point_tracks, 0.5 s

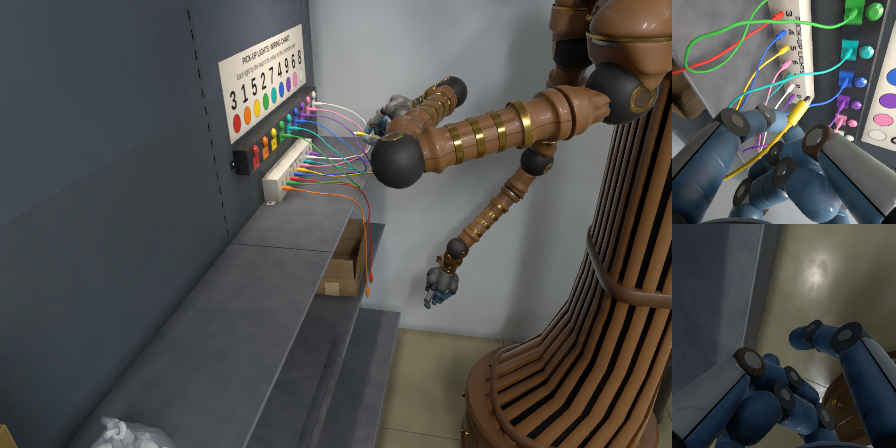R 385 318 2003, -24 81 54, 70 53 -48, 0, tips 0 28 136, 20 1 179, 0 -25 92, -20 0 178. L 95 -261 1465, -71 27 65, -70 -30 -64, 0, tips 0 -28 137, 10 0 178, 0 24 92, -11 0 178. Base. Camera 1641, -5 -88 -48
0: (441.3, 279.9, 1.938)
1: (428.8, 300.7, 2.008)
2: (432.7, 303.7, 1.998)
3: (0.000, 0.028, 0.136)
4: (0.020, 0.001, 0.179)
5: (0.000, -0.025, 0.092)
6: (-0.020, 0.000, 0.178)
10: (399.9, 117.5, 1.387)
11: (365.2, 132.6, 1.459)
12: (369.7, 135.4, 1.471)
13: (0.000, -0.028, 0.137)
14: (0.010, 0.000, 0.178)
15: (0.000, 0.024, 0.092)
16: (-0.011, 0.000, 0.178)
base: (0.000, 0.000, 0.000)

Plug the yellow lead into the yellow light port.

3: (0.000, 0.035, 0.122)
4: (0.020, 0.000, 0.179)
5: (0.000, -0.023, 0.105)
10: (370.0, 107.6, 1.344)
11: (340.8, 128.5, 1.426)
12: (346.3, 132.3, 1.434)
13: (0.000, -0.034, 0.124)
14: (-0.005, 0.002, 0.169)
15: (0.000, 0.023, 0.104)
16: (0.004, -0.001, 0.169)
